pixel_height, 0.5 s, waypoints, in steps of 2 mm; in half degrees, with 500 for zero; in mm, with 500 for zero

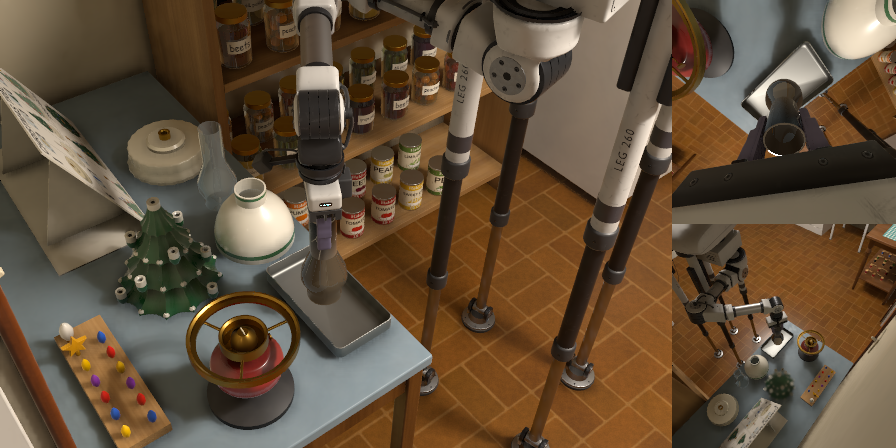R -24 843 846, 0 100 0, -14 0 99, 42. Camera 1774, 0 70 71, 100 0 0

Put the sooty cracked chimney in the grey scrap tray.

R319244450500500500494
